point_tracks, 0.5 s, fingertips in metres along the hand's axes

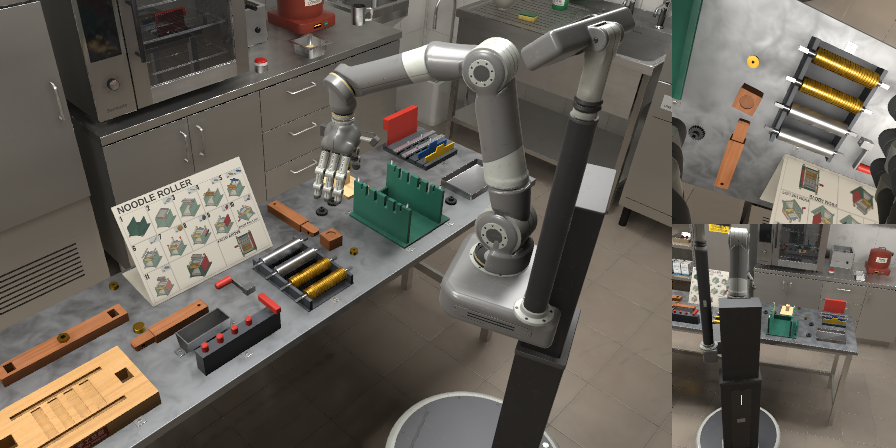R 18 -127 1783, -1 81 59, -44 53 -73, 152, tips 0 -92 176, 30 90 178, 0 90 178, -30 90 178. Base. Camera 2115, 1 -81 -59
0: (341.9, 138.9, 1.712)
1: (354.4, 162.9, 1.845)
2: (327.3, 192.5, 1.720)
3 thumb: (0.000, -0.092, 0.176)
4 index: (0.030, 0.090, 0.178)
5 middle: (0.000, 0.090, 0.178)
6 ring: (-0.030, 0.090, 0.178)
base: (0.000, 0.000, 0.000)

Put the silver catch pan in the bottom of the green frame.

0: (350.2, 137.3, 1.735)
1: (365.7, 163.6, 1.855)
2: (332.9, 186.8, 1.758)
3 thumb: (0.000, -0.079, 0.175)
4 index: (0.030, 0.076, 0.178)
5 middle: (0.000, 0.076, 0.178)
6 ring: (-0.030, 0.076, 0.178)
